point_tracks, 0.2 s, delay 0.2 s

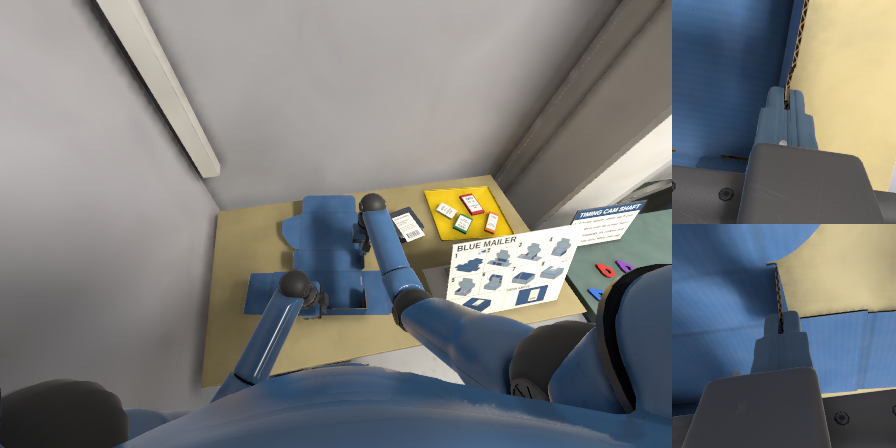R 98 95 926, -4 67 74, 100 1 5, 2. L -46 270 813, 24 54 81, 1 83 -55, 2. Base. Head -6 56. Camera 1759, 0 -56 -83
0: (366.6, 227.7, 0.837)
1: (359.1, 249.5, 0.926)
2: (365.1, 249.5, 0.927)
10: (307.9, 297.0, 0.716)
11: (320.2, 312.2, 0.807)
12: (320.4, 305.0, 0.819)
base: (0.000, 0.000, 0.000)
head: (-0.105, 0.977)

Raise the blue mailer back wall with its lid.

0: (368.8, 250.0, 0.782)
1: (360.0, 257.1, 0.896)
2: (365.7, 257.0, 0.897)
10: (307.8, 296.8, 0.716)
11: (320.3, 311.7, 0.808)
12: (320.4, 305.2, 0.819)
head: (-0.103, 0.977)
